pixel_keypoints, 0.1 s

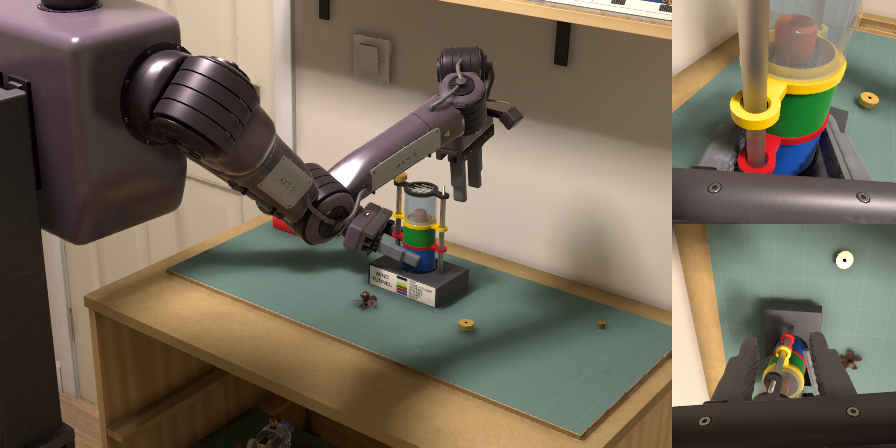R 214 -60 1820, 10 85 51, -55 48 -69, 40. L 142 48 1954, 89 42 -17, -34 38 -86, 54. Base. Camera 910, 0 -92 -40

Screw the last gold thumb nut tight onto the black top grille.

R637382493646468494631494492 L519497500575552502585529498 B500500500
